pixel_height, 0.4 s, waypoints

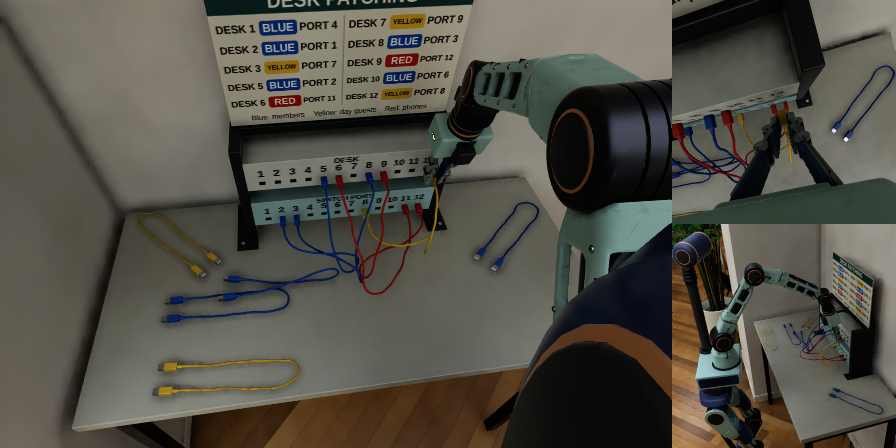R 224 593 637, -5 95 31, 99 0 14, 13. Base. Camera 820, 1 77 64, 100 -2 0

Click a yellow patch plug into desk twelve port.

R433174226501500500494
